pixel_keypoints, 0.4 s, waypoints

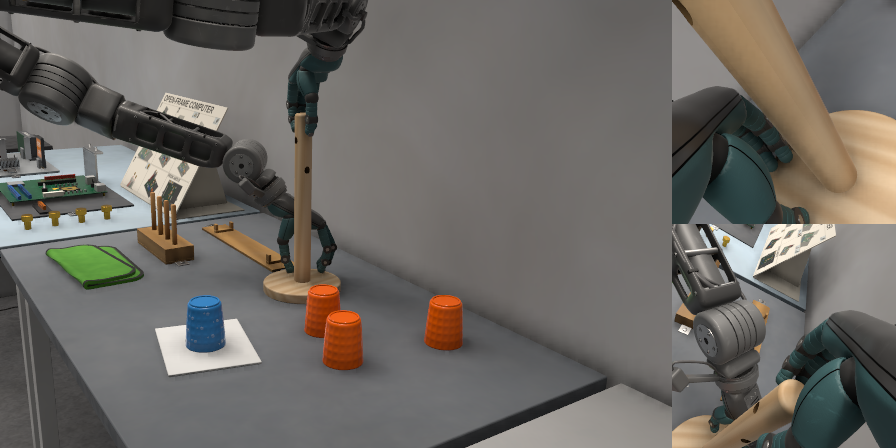R -55 -166 1193, -3 97 24, -37 -23 90, 44, tips 15 17 124, 21 76 125, 4 76 125, -13 77 122. L -57 77 1306, 1 98 18, -99 3 -11, 42, tips 14 -19 124, 21 -76 126, 4 -76 125, -13 -76 122. Base. Camera 1262, 2 -96 -27

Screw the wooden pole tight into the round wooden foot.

R465247499483358510448355488t500500500i500500500m500500500r500500500 L462483506441577504480577505t498505501i500500500m499490504r500500500 B500500500
